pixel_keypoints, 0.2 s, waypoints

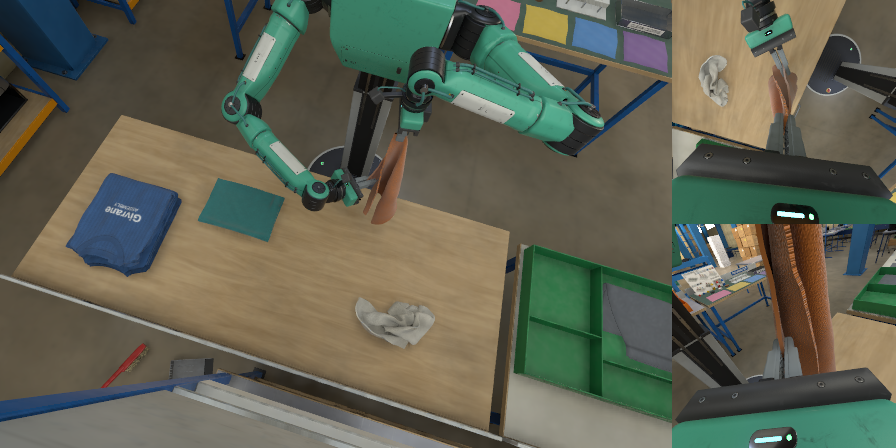R 112 -141 1105, 83 -28 48, 46 84 -29, 3. L 166 -229 885, -8 37 92, 11 -92 38, 3. Base. Camera 2123, 8 -37 -93

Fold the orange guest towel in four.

R503446500533431499534436501 L576318500563359501563374498 B500500500
